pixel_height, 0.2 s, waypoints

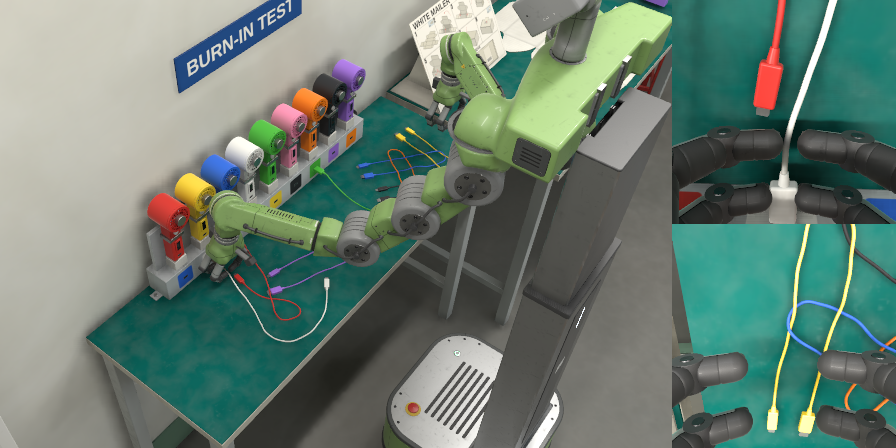R 352 1421 1738, 0 100 0, -62 0 -79, 37, tips 18 -27 130, 18 26 130, -18 26 130, -18 -27 130. L -241 1512 1253, -14 98 13, -61 2 -79, 7, tips 18 14 128, 18 -9 127, -18 -14 129, -18 15 130. Base. Camera 1531, 2 73 68, 100 -3 0

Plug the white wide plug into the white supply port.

R443122110500500500501t500500500i500500500m500500500r500500500 L221266024500500500493t500490495i500512492m500519488r500480488 B500500500
